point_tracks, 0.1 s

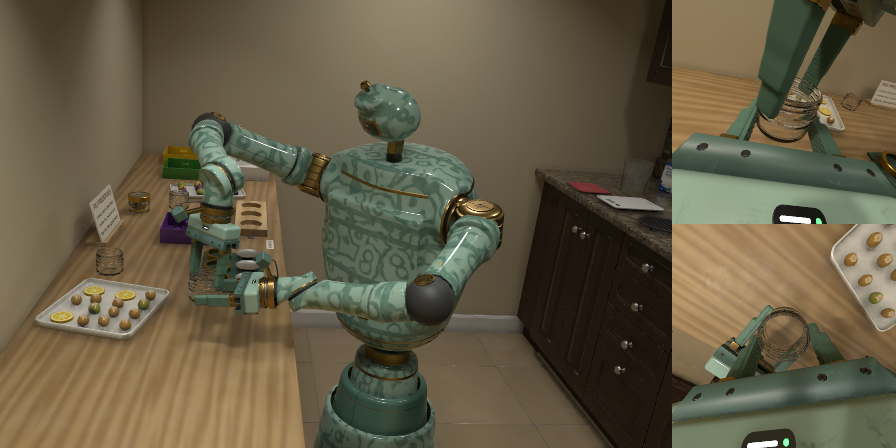R -271 108 1355, -19 96 20, -79 -27 55, 64. L -277 144 1365, -100 1 5, 4 -33 94, 63. Base. Camera 1596, 10 -94 -32
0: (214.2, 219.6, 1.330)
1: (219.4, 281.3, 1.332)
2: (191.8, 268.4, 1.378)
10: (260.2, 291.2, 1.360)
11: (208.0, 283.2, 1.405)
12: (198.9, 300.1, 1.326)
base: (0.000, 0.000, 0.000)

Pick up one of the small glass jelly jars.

0: (214.4, 219.4, 1.330)
1: (221.6, 282.1, 1.329)
2: (190.1, 267.4, 1.381)
10: (260.2, 291.3, 1.360)
11: (207.4, 284.3, 1.400)
12: (199.4, 299.2, 1.331)
